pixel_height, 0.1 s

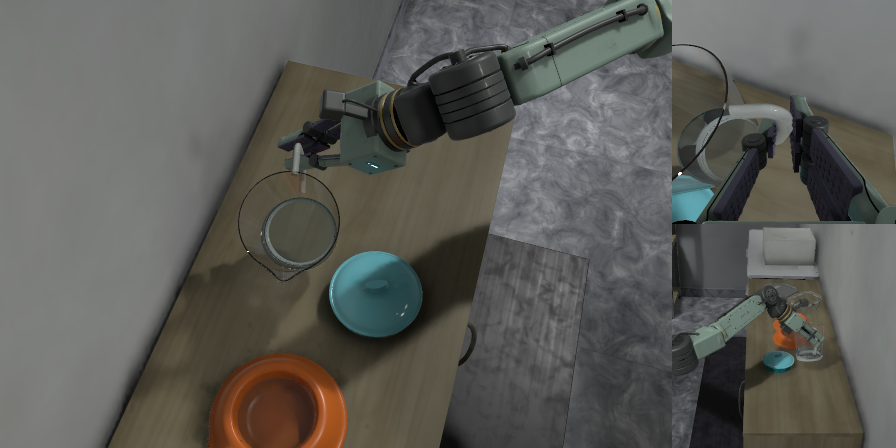R -58 660 478, -73 65 20, 6 -24 97, 11. Camera 830, -2 87 50, 100 2 0

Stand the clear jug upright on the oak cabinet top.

R318130161488512502489
